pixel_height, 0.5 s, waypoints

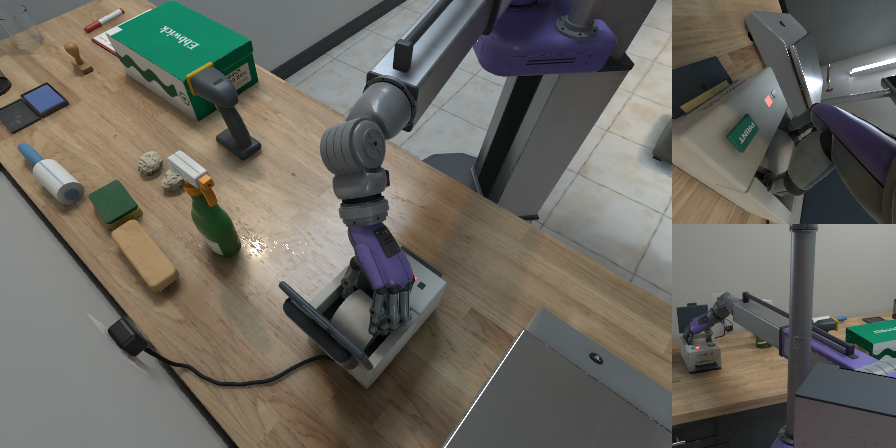R 32 551 236, -34 87 -36, 73 0 -69, 61, tips 13 10 123, 21 88 123, 4 86 123, -13 79 119, -28 81 107. Camera 643, -2 82 57, 100 3 0

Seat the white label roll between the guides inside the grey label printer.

R368306091500499500514t504492499i500501500m501510499r500510500l500508498
